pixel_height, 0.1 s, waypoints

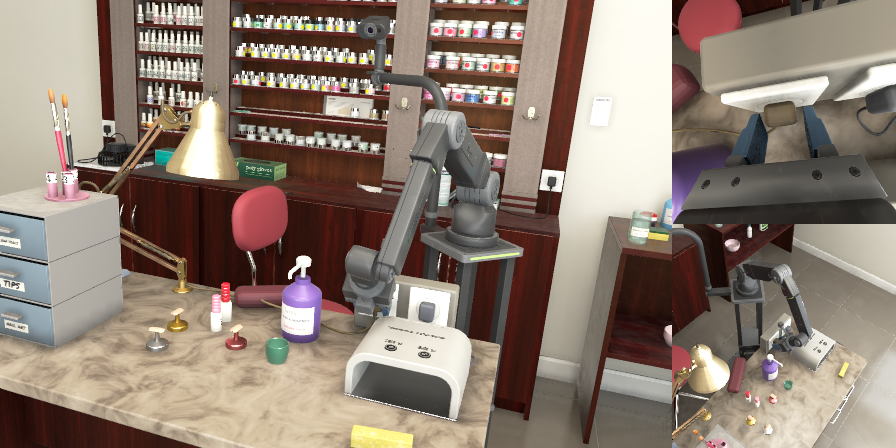R 110 495 1145, 22 74 64, 95 1 -32, 46. Camera 572, 2 27 96, 100 -6 0

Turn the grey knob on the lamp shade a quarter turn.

R373302083499500500500
